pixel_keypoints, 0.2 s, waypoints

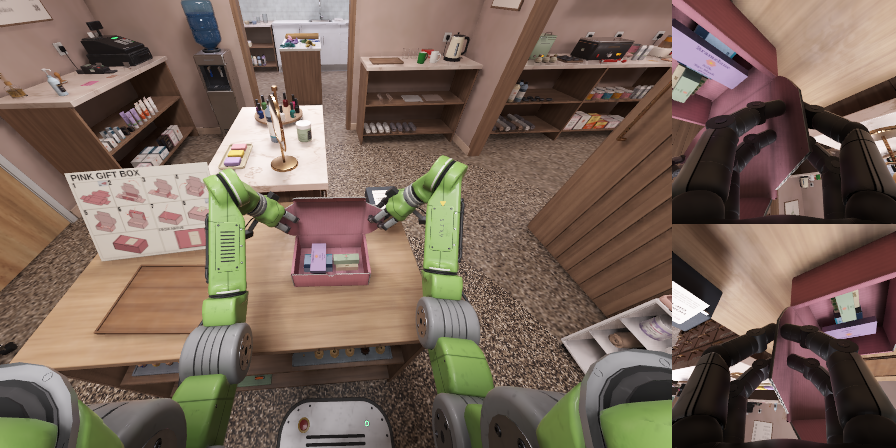R 128 -18 705, -45 34 82, -45 71 -54, 0, tips 18 -11 145, 18 4 143, -18 9 144, -18 -6 143. L -152 -12 699, 29 23 93, -77 -51 37, 4, tips 18 14 145, 18 -6 142, -18 -15 146, -18 6 142. Base. Camera 663, 0 -68 -73

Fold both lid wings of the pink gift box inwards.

R561476471541491488536496492t500509497i500493496m500487494r500509496 L433484479448495486452498494t501489496i500510496m500520492r500490495 B499499500
